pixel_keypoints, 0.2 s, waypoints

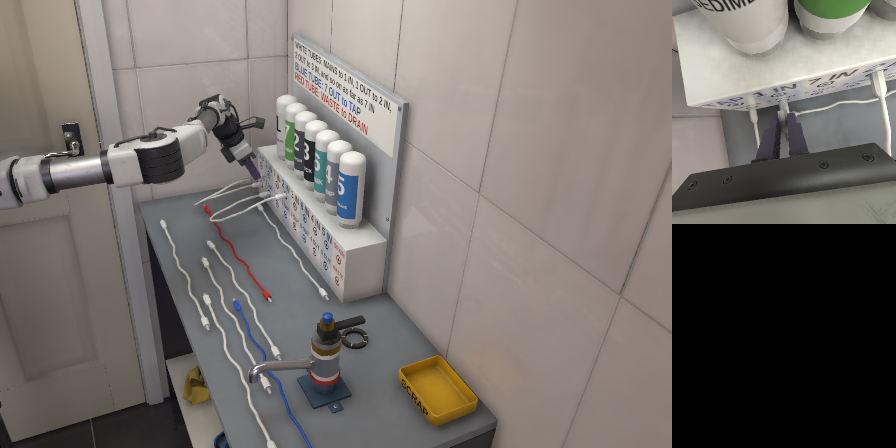R -227 -141 1621, 36 67 65, 44 49 -75, 12. Base. Camera 856, 5 -85 -52

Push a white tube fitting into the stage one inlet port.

R401374502420421499422425505 B500500500
